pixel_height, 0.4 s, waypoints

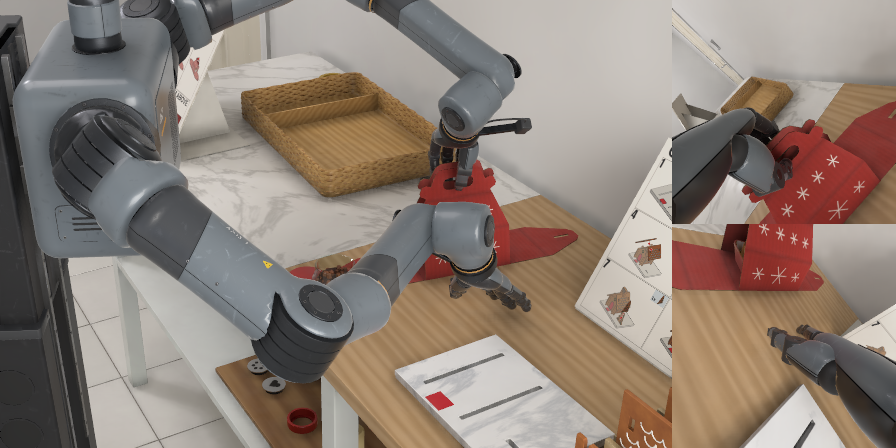R 194 881 1254, -12 98 -16, 60 20 77, 46, tips 71 87 86, 34 146 92, 6 154 101, -22 147 93. L 198 761 1508, 0 100 4, 10 4 -99, 5, tips 18 -45 118, 25 -68 123, 6 -64 123, -15 -70 121. Base. Camera 902, 0 48 87, 100 1 0

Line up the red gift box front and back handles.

R469330021500500500501i500500500m500503496r500499501 L458183141500476499507t499508504i500500501m500501501r500507500 B500500500
